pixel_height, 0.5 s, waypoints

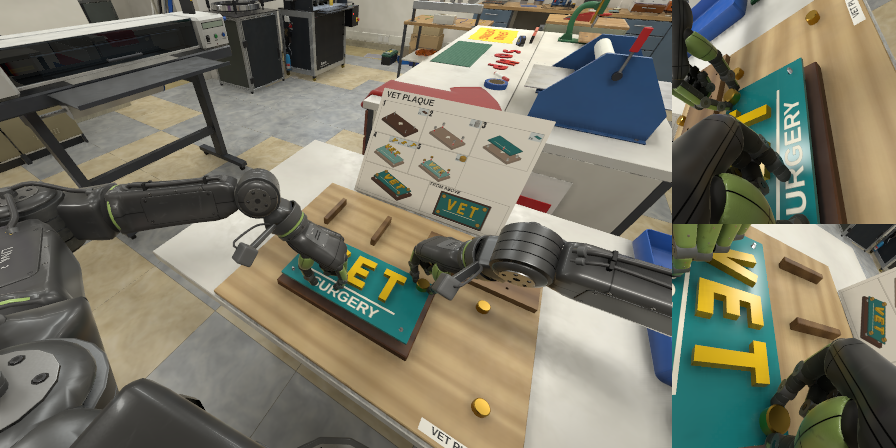R 172 458 303, 0 100 1, -45 -1 89, 8, tips 10 30 125, 20 63 126, 7 45 75, -10 41 67, -22 40 61. L -21 459 304, 1 100 1, -97 1 23, 18, tips 14 -23 124, 15 -70 125, 6 -43 74, -10 -40 66, -21 -39 59. Base. Camera 531, 0 70 71, 100 0 0

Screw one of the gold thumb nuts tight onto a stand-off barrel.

R423282073500500500507t507494500i495505500m500500500r500500500l500500500 L323287057499500501499t504499500i500500501m500500500r500500500l500500500 B500500500
